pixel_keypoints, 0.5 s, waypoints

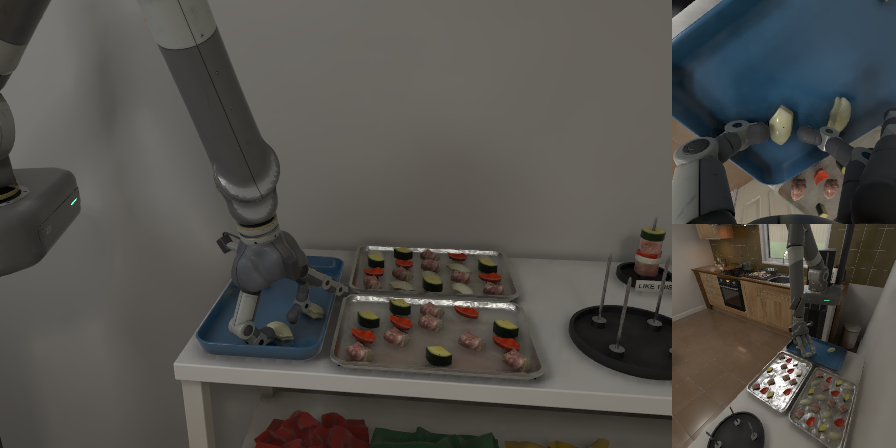R -88 169 911, 13 87 48, 65 -44 62, 33, tips 0 -30 158, 30 125 157, 0 27 160, -30 123 159. Base. Camera 491, -1 -94 -35

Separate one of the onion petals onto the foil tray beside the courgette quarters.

R431561501436665504455644496t500506500i500500500m500493500r500503498 B500500500
